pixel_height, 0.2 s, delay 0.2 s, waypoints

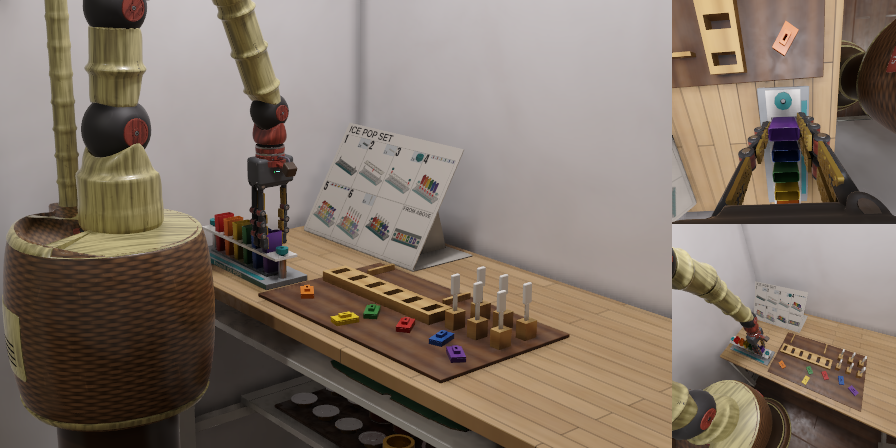R -142 666 2223, 0 100 0, -80 0 -60, 42. Base. Camera 767, 0 28 96, 100 0 0

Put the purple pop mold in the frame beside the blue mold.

R271234103500500499494 B500500500
